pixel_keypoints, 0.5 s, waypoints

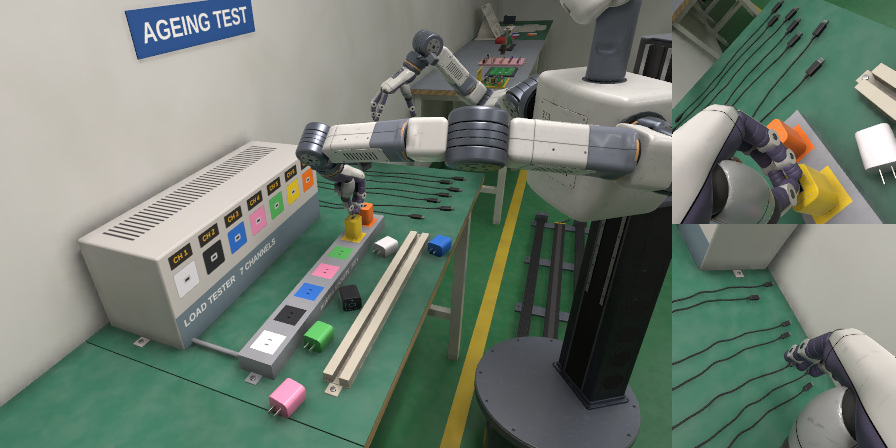R 181 -335 1395, 7 87 49, -99 14 -10, 96, tips 15 -12 123, 21 106 124, 4 106 125, -13 107 122, -28 104 102. L 39 -33 1080, 5 86 50, -55 44 -71, 0, tips 16 -44 121, 23 -54 124, 6 -53 123, -10 -40 64, -21 -40 58. Base. Camera 608, -7 -87 -49

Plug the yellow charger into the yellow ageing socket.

R557277500 L513420512512492506518485512t499509504i501495502m500495503r500500501l500500501 B500500500
